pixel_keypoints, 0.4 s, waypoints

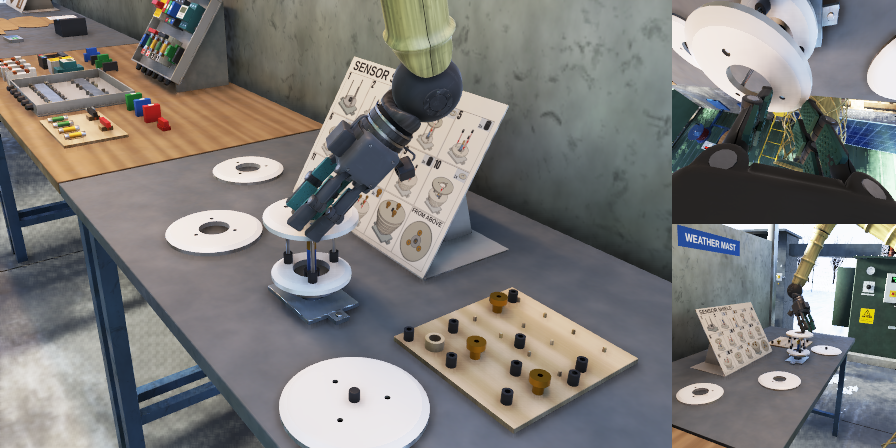R -37 -15 928, -65 67 36, 9 54 -84, 39. Camera 555, 0 -90 -43

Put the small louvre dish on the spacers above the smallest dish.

R530403507471482503474510512
